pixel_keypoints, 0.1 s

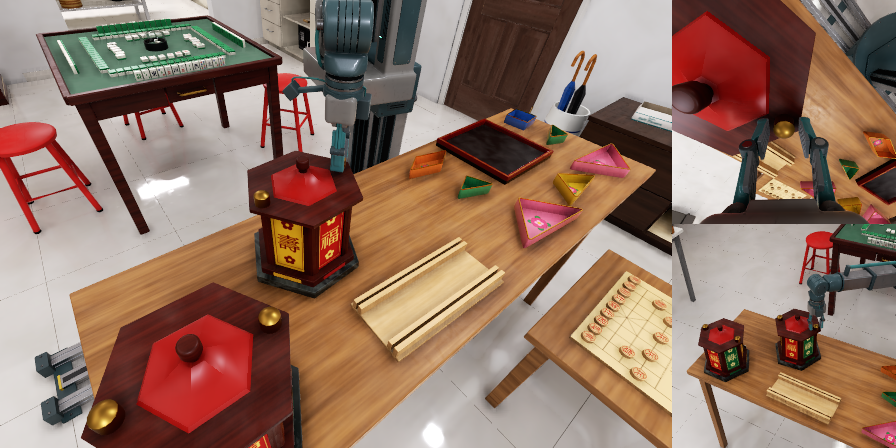R 7 -131 658, -5 72 69, 18 -68 71, 38. Base. Camera 577, 5 -72 -69

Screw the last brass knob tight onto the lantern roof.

R507285467499401446507362493 B500500500
